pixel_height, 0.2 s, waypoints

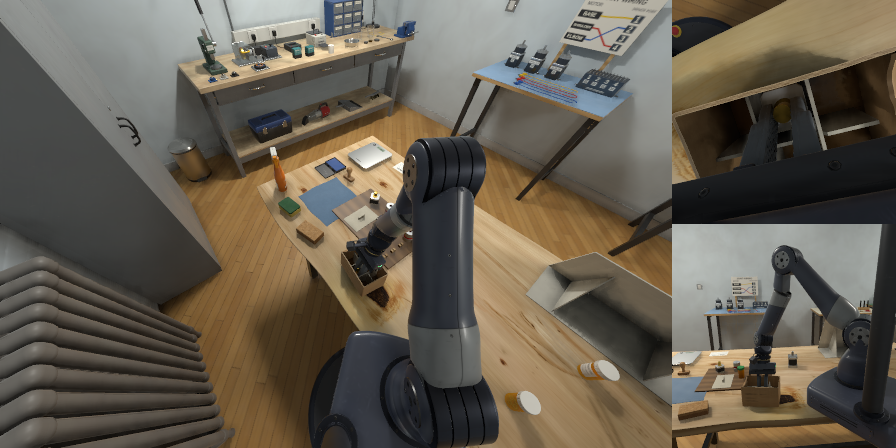R 84 747 360, -30 94 -15, -46 0 89, 15. Base. Camera 810, 0 79 61, 100 0 0

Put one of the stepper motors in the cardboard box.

R358269063500499500504 B500500501
